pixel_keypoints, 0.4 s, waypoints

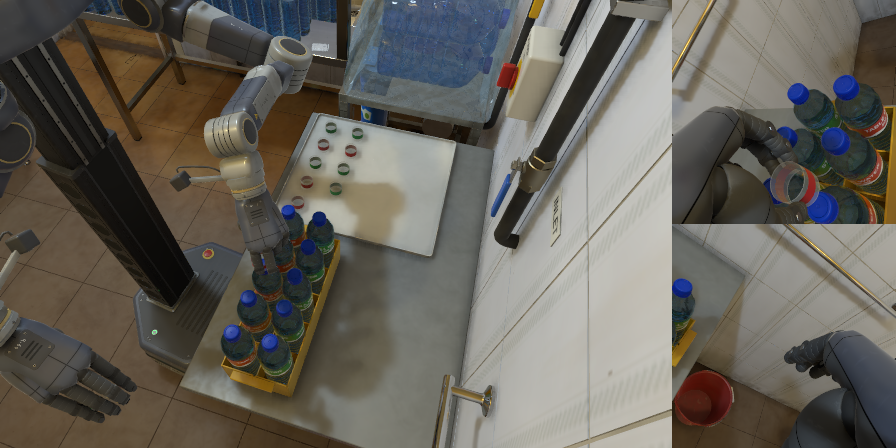R -342 210 631, 0 56 83, 92 33 -23, 96, tips 15 -12 123, 21 106 124, 4 106 125, -13 107 122, -28 104 102. L -140 62 842, 0 56 83, -38 -77 51, 28, tips 15 -25 124, 24 -69 125, 6 -67 124, -10 -42 56, -22 -42 51. Base. Camera 995, -1 -56 -83

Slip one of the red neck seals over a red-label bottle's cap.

R212677500 L373596401389630410390655416t501492498i498505499m500503499r500500500l500500500 B500500500
